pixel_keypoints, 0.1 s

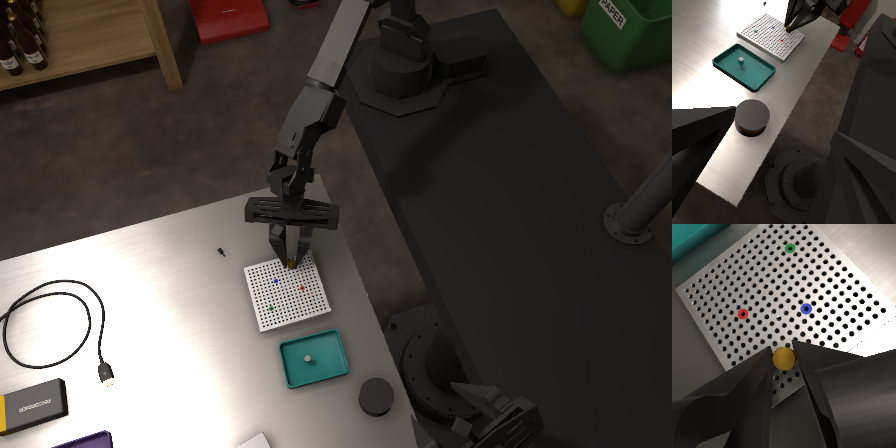R -76 62 974, -6 86 51, -100 -9 4, 14. L 131 234 733, -45 -27 85, 80 -54 25, 66. Camera 1755, 1 -49 -87

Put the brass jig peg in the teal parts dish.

R456460499463554500446551500 L666856500
